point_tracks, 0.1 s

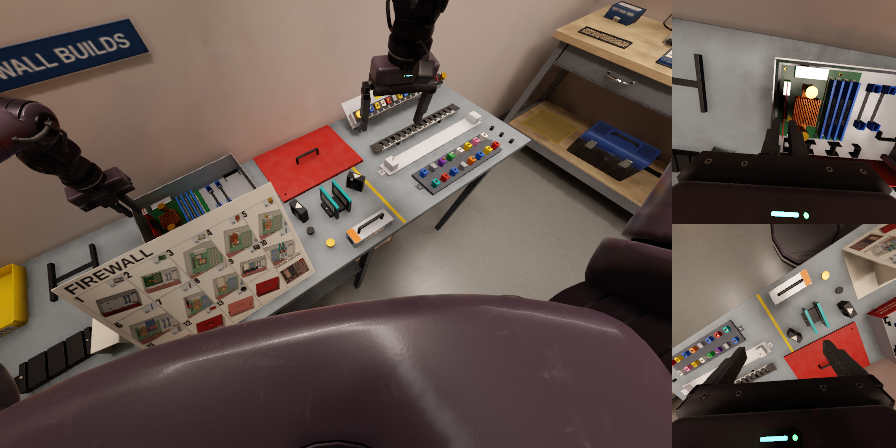R 120 -224 502, 0 49 87, -99 15 -8, 110. L -560 -37 633, -1 49 87, 79 -54 31, 12. Base. Camera 668, 0 -49 -87
0: (404.7, 58.7, 0.397)
1: (418.7, 116.8, 0.507)
2: (360.9, 123.3, 0.496)
10: (91.2, 181.2, 0.529)
11: (137.2, 206.5, 0.638)
12: (125.1, 212.5, 0.629)
base: (0.000, 0.000, 0.000)

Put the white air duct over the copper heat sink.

0: (404.8, 58.7, 0.397)
1: (418.8, 116.7, 0.507)
2: (361.0, 123.2, 0.497)
10: (91.5, 181.2, 0.529)
11: (137.5, 206.4, 0.639)
12: (125.4, 212.4, 0.629)
base: (-0.002, 0.000, 0.004)
